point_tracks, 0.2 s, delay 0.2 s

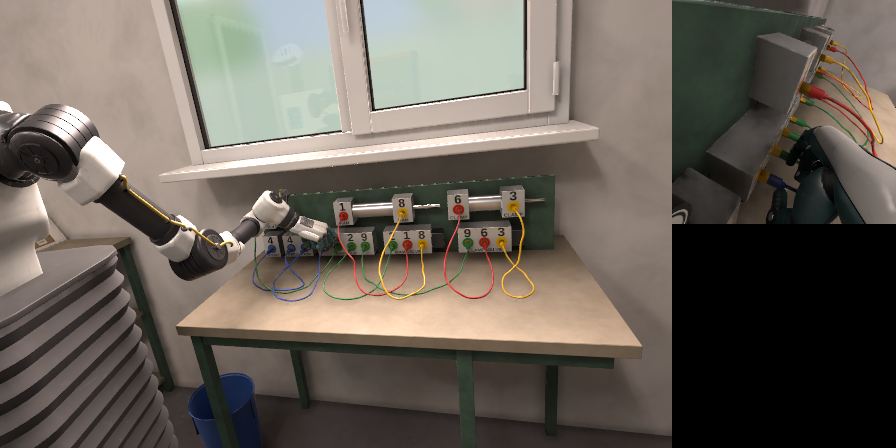R -40 78 1209, 26 77 58, 96 -12 -27, 16, tips 17 26 107, 17 71 108, 6 43 74, -10 40 65, -21 39 58. Base. Camera 478, -14 -95 -29
0: (311.1, 218.1, 1.140)
1: (316.8, 248.7, 1.214)
2: (327.8, 247.5, 1.205)
3: (0.017, 0.026, 0.107)
4: (0.017, 0.071, 0.108)
5: (0.006, 0.043, 0.074)
6: (-0.010, 0.040, 0.065)
7: (-0.021, 0.039, 0.058)
base: (0.000, 0.000, 0.000)

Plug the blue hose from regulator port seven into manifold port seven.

0: (298.7, 210.3, 1.061)
1: (305.3, 243.0, 1.138)
2: (316.5, 241.9, 1.129)
3: (0.018, 0.025, 0.106)
4: (0.018, 0.067, 0.108)
5: (0.006, 0.044, 0.074)
6: (-0.010, 0.041, 0.066)
7: (-0.021, 0.039, 0.059)
base: (0.000, 0.000, 0.001)
